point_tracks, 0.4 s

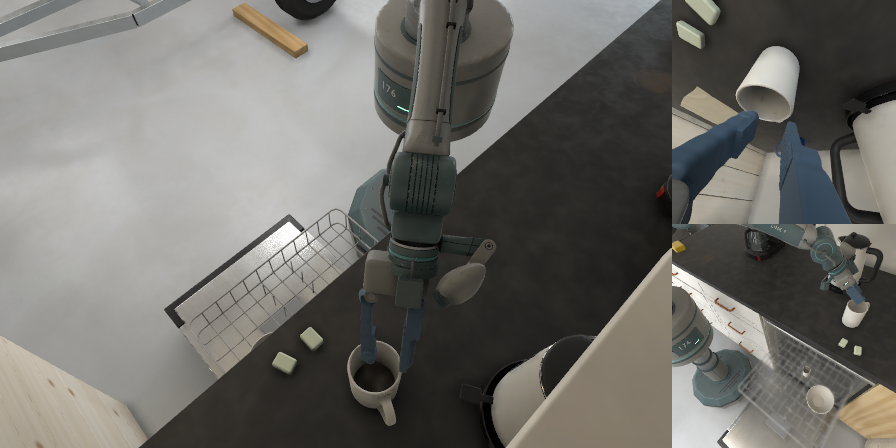R 89 187 669, -7 96 29, 98 12 -14, 33. Camera 1738, -6 -55 -83
0: (409.1, 277.7, 0.635)
1: (380.1, 354.4, 0.672)
2: (418.2, 360.3, 0.665)

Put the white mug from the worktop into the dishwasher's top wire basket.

0: (413.0, 296.9, 0.660)
1: (385.3, 370.4, 0.697)
2: (422.2, 375.8, 0.690)
